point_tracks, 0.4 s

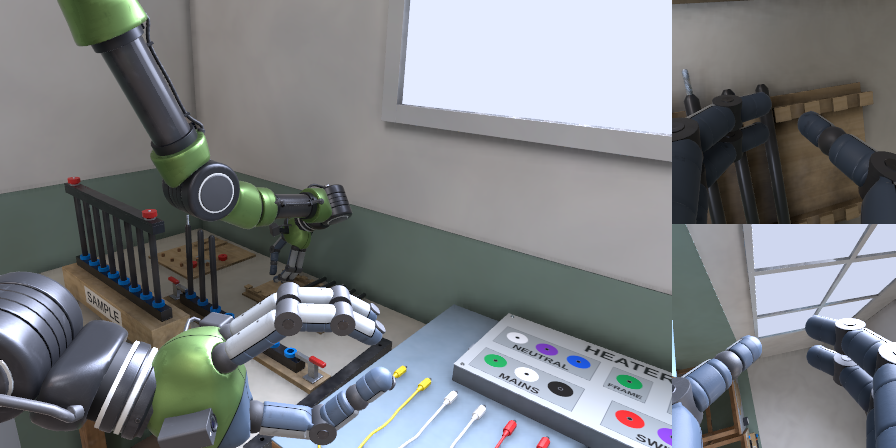R 19 90 336, 97 -23 -1, -22 -91 -35, 30, tips 0 -24 146, 12 23 147, -12 23 147. L -143 121 1196, -43 88 22, -57 -45 69, 18, tips 0 18 145, 12 -17 146, -12 -17 146. Base. Camera 619, 3 -94 -34
0: (194.2, 392.9, 0.337)
1: (370.0, 382.0, 0.345)
2: (355.5, 322.6, 0.327)
3: (0.000, -0.024, 0.146)
4: (0.012, 0.023, 0.147)
5: (-0.012, 0.023, 0.147)
10: (296.8, 229.7, 1.170)
11: (273.0, 268.4, 1.209)
12: (280.7, 276.5, 1.183)
13: (0.000, 0.018, 0.145)
14: (0.012, -0.017, 0.146)
15: (-0.012, -0.017, 0.146)
base: (0.000, 0.000, 0.000)

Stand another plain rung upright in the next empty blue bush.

0: (194.3, 392.9, 0.337)
1: (370.1, 382.0, 0.345)
2: (355.6, 322.6, 0.327)
10: (292.1, 229.3, 1.185)
11: (281.1, 271.2, 1.233)
12: (291.1, 277.1, 1.209)
13: (0.000, 0.019, 0.145)
